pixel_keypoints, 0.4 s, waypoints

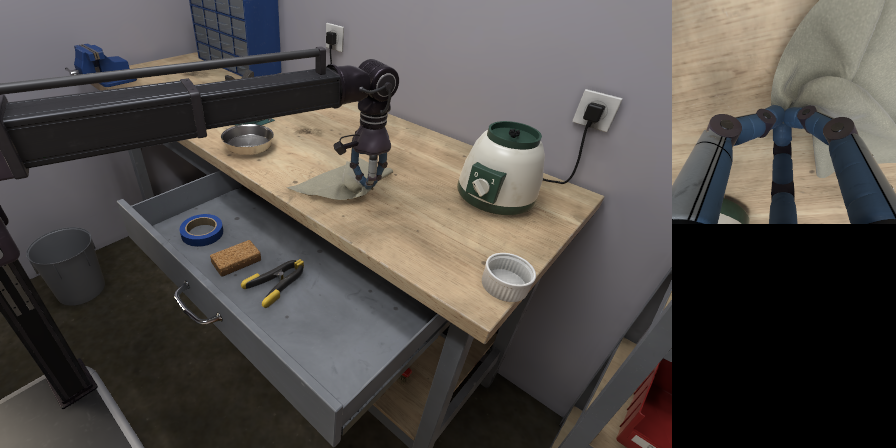R 78 -101 1004, -3 80 60, -9 -60 79, 0, tips 0 -7 146, 4 5 146, -9 3 147. Camera 727, 3 -79 -61

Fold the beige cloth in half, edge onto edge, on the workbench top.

R508364507510440498501424517t500524484i473482475m532484474
